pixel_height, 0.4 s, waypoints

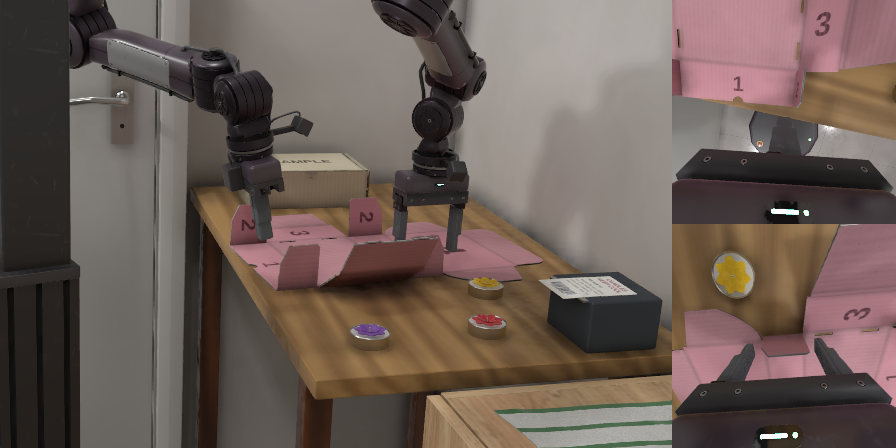R 173 527 1703, -1 100 0, -91 -1 -41, 84. L -80 489 1611, 18 98 9, 41 1 -91, 0. Base. Camera 581, 2 28 96, 100 -6 0

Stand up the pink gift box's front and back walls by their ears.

R425249046500500499500 L266263045500501499501 B500500500
